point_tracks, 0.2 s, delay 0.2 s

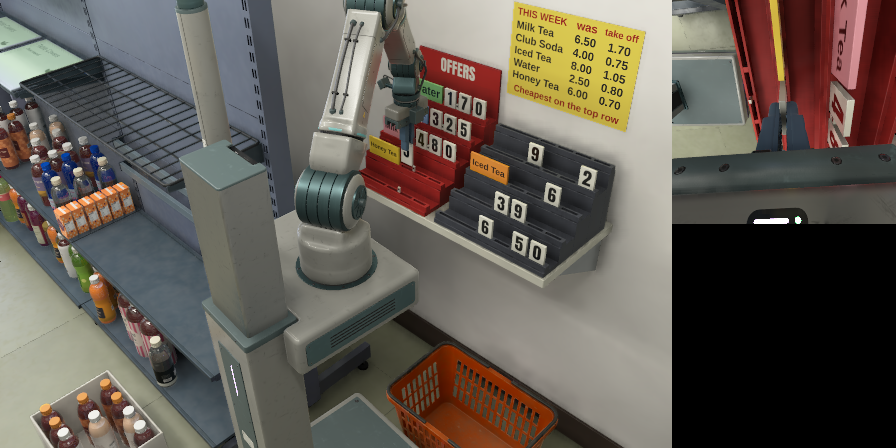R 184 -206 1770, 7 81 58, 74 -43 51, 5. Base. Camera 1016, -7 -81 -58
0: (405.5, 101.0, 1.700)
1: (402.7, 145.2, 1.763)
2: (409.3, 141.6, 1.776)
base: (0.000, 0.000, 0.000)

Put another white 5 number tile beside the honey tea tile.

0: (405.7, 110.0, 1.714)
1: (403.6, 153.2, 1.779)
2: (408.9, 150.3, 1.789)
